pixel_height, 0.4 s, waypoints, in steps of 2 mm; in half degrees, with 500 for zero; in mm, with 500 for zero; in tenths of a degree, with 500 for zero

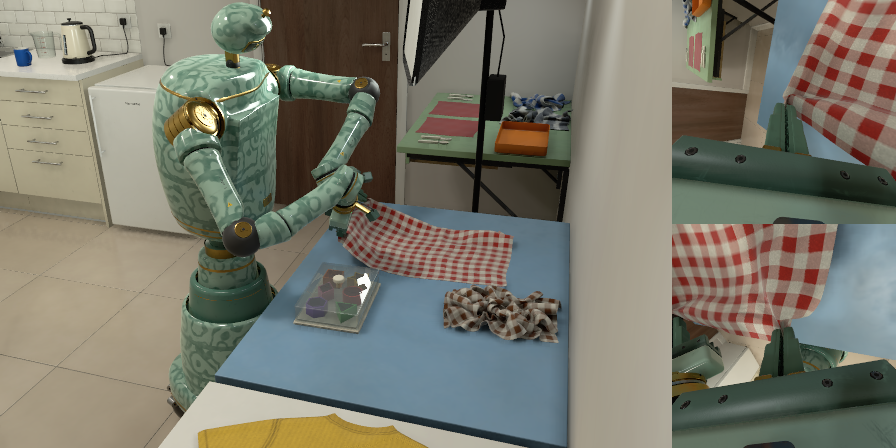R -2 772 1590, -7 86 50, -26 47 -85, 2. L 63 763 1801, 48 61 63, -20 78 -59, 1. Base. Camera 1638, -1 43 90, 100 2 0

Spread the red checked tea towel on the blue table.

R340231430510499500501 L360198435514503493499 B500500500
